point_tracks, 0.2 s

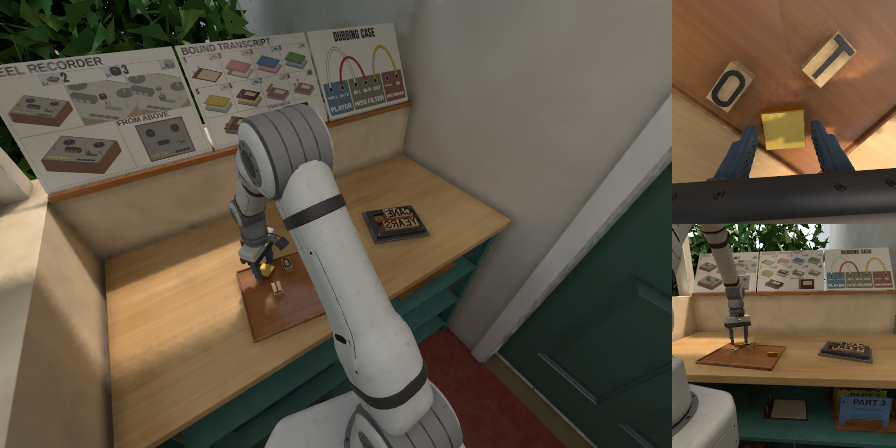R -213 130 832, 0 73 68, -34 64 -69, 54. Base. Camera 695, 0 -73 -68
0: (255.6, 238.6, 0.750)
1: (269.6, 257.7, 0.857)
2: (256.7, 276.2, 0.806)
base: (0.000, 0.000, 0.000)

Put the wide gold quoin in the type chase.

0: (255.5, 238.6, 0.751)
1: (268.0, 260.0, 0.851)
2: (258.4, 273.7, 0.813)
